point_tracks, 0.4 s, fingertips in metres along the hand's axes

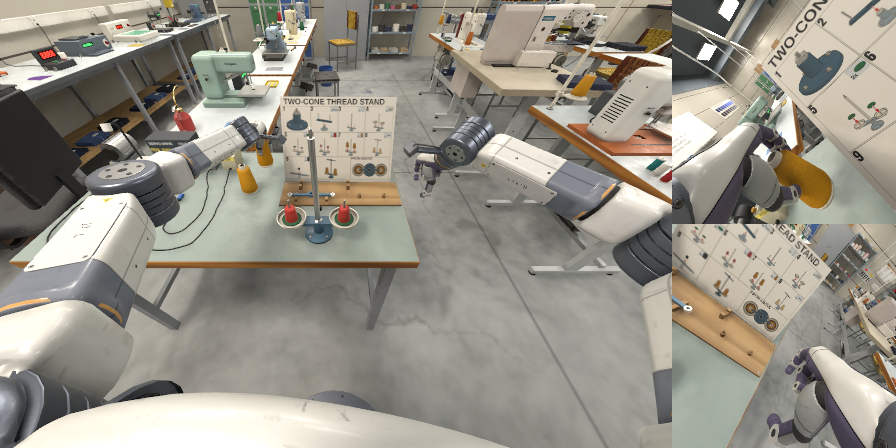R 245 -110 659, 0 67 74, 0 -74 67, 41, tips 15 8 117, 15 86 118, 6 44 74, -9 41 66, -22 39 59. L -278 -294 836, -18 28 94, 0 96 -28, 45, tips 15 -16 125, 24 -75 125, 7 -75 125, -10 -42 57, -22 -41 51. Camera 558, 0 -67 -74
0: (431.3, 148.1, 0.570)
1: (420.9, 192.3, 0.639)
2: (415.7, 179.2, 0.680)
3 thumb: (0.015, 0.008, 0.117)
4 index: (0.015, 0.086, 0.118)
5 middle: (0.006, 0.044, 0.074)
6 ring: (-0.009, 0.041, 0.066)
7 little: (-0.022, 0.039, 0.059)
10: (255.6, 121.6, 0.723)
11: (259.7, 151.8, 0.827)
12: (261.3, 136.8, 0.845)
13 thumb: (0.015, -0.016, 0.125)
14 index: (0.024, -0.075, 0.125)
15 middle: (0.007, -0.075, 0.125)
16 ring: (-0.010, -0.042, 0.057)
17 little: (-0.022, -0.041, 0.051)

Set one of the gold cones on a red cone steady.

0: (431.3, 148.1, 0.570)
1: (420.9, 192.4, 0.638)
2: (415.7, 179.2, 0.680)
4 index: (0.015, 0.085, 0.118)
5 middle: (0.006, 0.044, 0.073)
7 little: (-0.021, 0.039, 0.059)
10: (256.4, 99.2, 0.632)
11: (261.2, 134.2, 0.739)
12: (262.6, 121.7, 0.753)
13 thumb: (0.016, -0.032, 0.122)
14 index: (0.023, -0.069, 0.124)
15 middle: (0.006, -0.068, 0.123)
16 ring: (-0.010, -0.042, 0.056)
17 little: (-0.021, -0.041, 0.052)
